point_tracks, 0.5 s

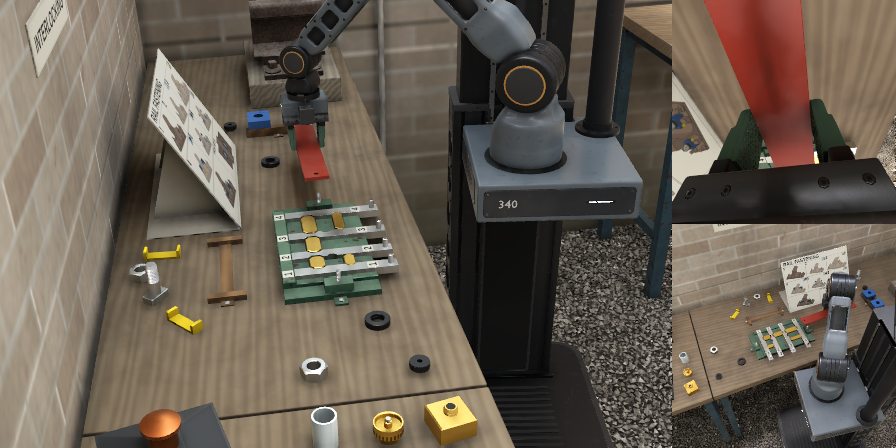R -63 -181 1880, 5 87 49, 99 -12 11, 50. Base. Camera 874, -4 -87 -49
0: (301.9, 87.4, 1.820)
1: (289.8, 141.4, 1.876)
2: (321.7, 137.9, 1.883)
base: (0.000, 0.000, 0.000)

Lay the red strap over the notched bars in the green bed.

0: (302.2, 85.5, 1.819)
1: (292.2, 139.4, 1.875)
2: (319.6, 136.5, 1.881)
base: (0.080, 0.009, 0.229)
